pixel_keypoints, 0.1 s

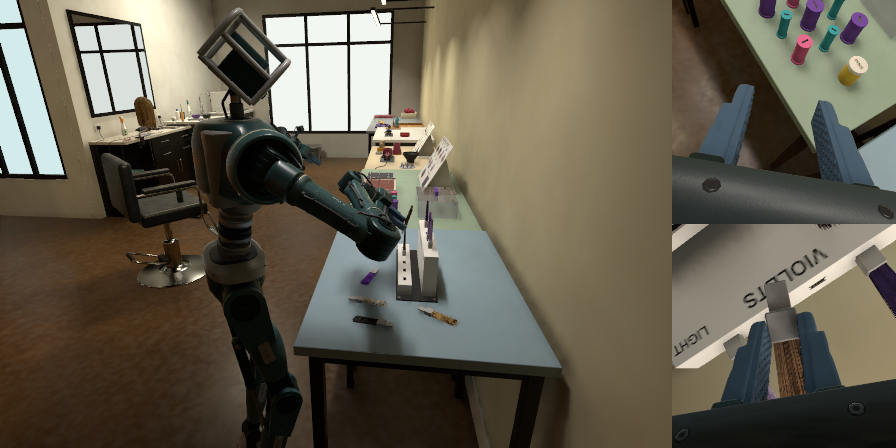R 206 -4 1207, 78 56 27, 22 -65 73, 21. L -95 -274 1703, 59 37 72, 68 25 -69, 44. Base. Camera 619, -2 -93 -36

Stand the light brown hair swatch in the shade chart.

R531486536562518525562511521 L460385500 B500500500
